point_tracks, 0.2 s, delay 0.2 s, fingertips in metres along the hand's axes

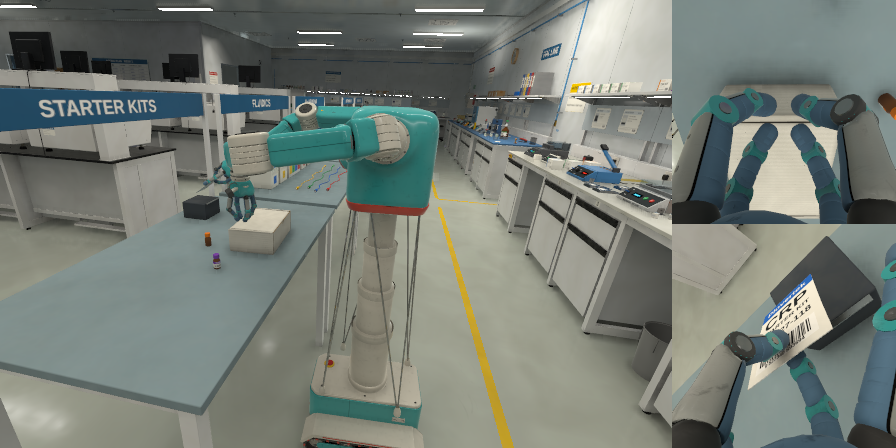R -519 -192 1427, -83 45 33, 52 83 19, 0, tips 0 -4 122, 84 0 118, 0 5 123, -81 0 120. L -309 -23 1096, -5 93 36, -79 18 -59, 19, tips 0 17 123, 17 0 123, 0 -16 123, -17 0 123. Base. Camera 538, 4 -93 -36
0: (235.0, 164.4, 1.387)
1: (213.3, 176.5, 1.425)
2: (216.0, 180.5, 1.429)
3 thumb: (0.000, -0.004, 0.122)
4 index: (0.084, 0.000, 0.118)
5 middle: (0.000, 0.005, 0.123)
6 ring: (-0.081, 0.000, 0.120)
10: (239.7, 180.5, 1.053)
11: (235.9, 217.0, 1.085)
12: (247.2, 215.0, 1.108)
13 thumb: (0.000, 0.017, 0.123)
14 index: (0.017, 0.000, 0.123)
15 middle: (0.000, -0.016, 0.123)
16 ring: (-0.017, 0.000, 0.123)
base: (0.000, 0.000, 0.000)

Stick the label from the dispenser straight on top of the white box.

0: (250.4, 168.2, 1.331)
1: (227.4, 180.8, 1.368)
2: (230.2, 184.9, 1.372)
3 thumb: (0.000, 0.004, 0.117)
4 index: (0.078, 0.000, 0.121)
5 middle: (0.000, -0.007, 0.115)
6 ring: (-0.076, 0.000, 0.122)
10: (239.6, 180.5, 1.053)
11: (235.8, 217.0, 1.084)
12: (247.2, 215.0, 1.107)
16 ring: (-0.016, 0.000, 0.123)
